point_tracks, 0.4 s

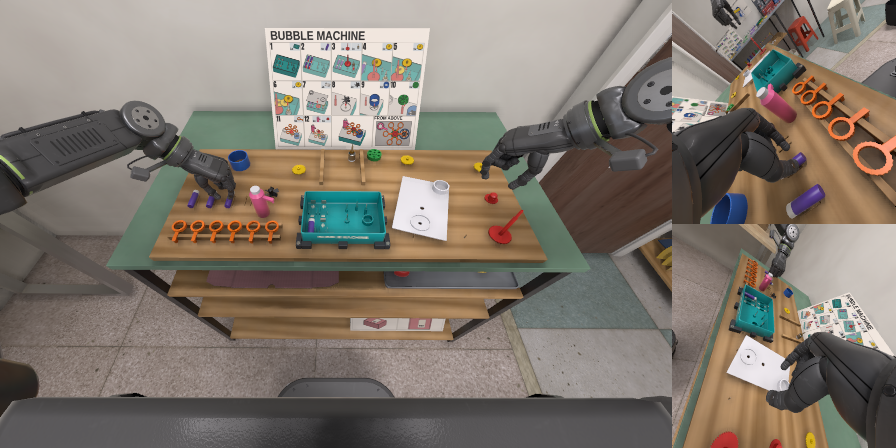R 291 -80 465, 0 58 82, -86 -42 30, 20, tips 12 17 104, 12 62 105, 6 37 62, -8 34 56, -18 33 50. L -265 -66 616, 0 58 82, -100 0 0, 7, tips 13 -25 104, 13 -53 105, 6 -36 62, -8 -34 55, -18 -33 50. Base. Head 0 54. Camera 521, 0 -58 -82
0: (542.8, 116.5, 0.367)
1: (511.0, 182.3, 0.459)
2: (487.4, 174.0, 0.471)
3: (0.012, 0.017, 0.104)
4: (0.012, 0.062, 0.105)
5: (0.006, 0.037, 0.062)
6: (-0.008, 0.034, 0.056)
7: (-0.018, 0.033, 0.050)
10: (201.3, 154.3, 0.518)
11: (216.6, 194.7, 0.616)
12: (228.1, 194.8, 0.616)
13: (0.013, -0.025, 0.104)
14: (0.013, -0.053, 0.105)
15: (0.006, -0.036, 0.062)
16: (-0.008, -0.034, 0.055)
17: (-0.018, -0.033, 0.050)
base: (0.000, 0.000, 0.000)
head: (0.002, 0.951)

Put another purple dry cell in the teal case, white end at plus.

0: (542.9, 116.6, 0.367)
1: (511.0, 182.4, 0.459)
2: (487.4, 174.0, 0.471)
3: (0.012, 0.016, 0.104)
5: (0.006, 0.037, 0.063)
6: (-0.009, 0.034, 0.056)
10: (204.9, 161.7, 0.534)
11: (218.9, 200.0, 0.632)
12: (231.8, 200.1, 0.631)
13: (0.013, -0.022, 0.104)
14: (0.013, -0.056, 0.105)
15: (0.006, -0.037, 0.062)
16: (-0.008, -0.034, 0.056)
